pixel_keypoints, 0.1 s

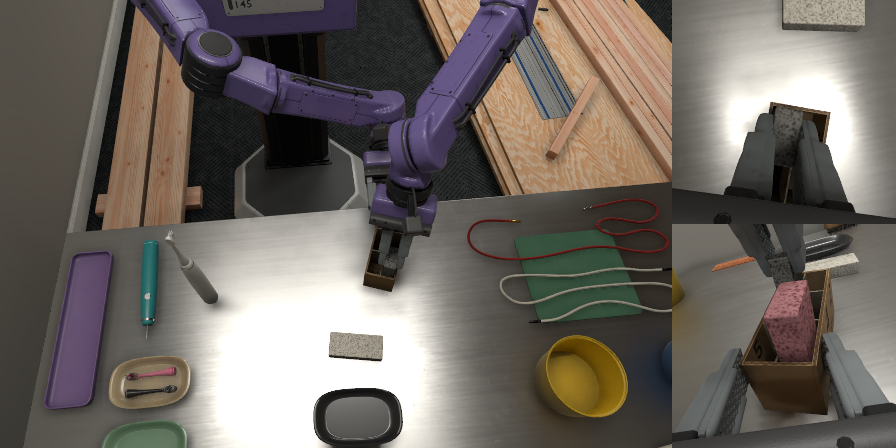R 106 -15 857, 4 97 -23, -100 5 5, 59. L 94 55 772, -10 79 60, -97 -22 12, 19. Camera 796, 0 -47 -88

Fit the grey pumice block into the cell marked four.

R551397500574485500536488500 L569458496549544495561548498
